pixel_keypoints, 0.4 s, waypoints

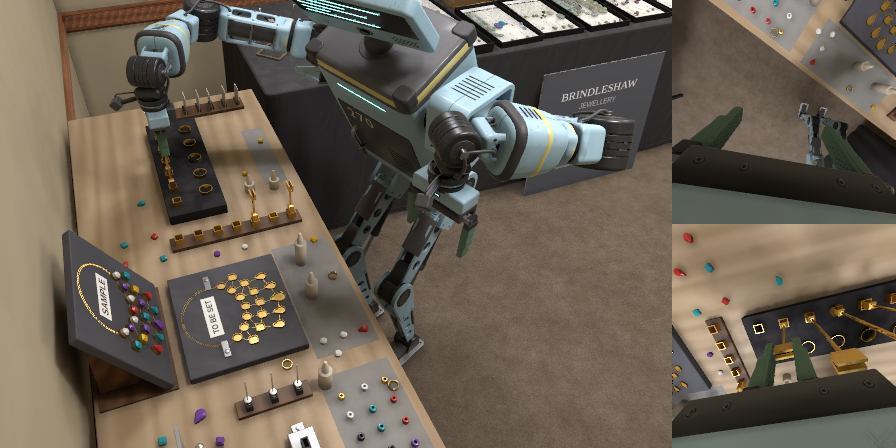R -431 -191 1454, -2 73 68, -36 -64 68, 24. L 187 16 1076, -2 73 68, -67 -52 54, 110. Base. Camera 1033, 2 -73 -68

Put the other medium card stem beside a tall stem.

R320325502329390507328383496 L608436500 B500500500
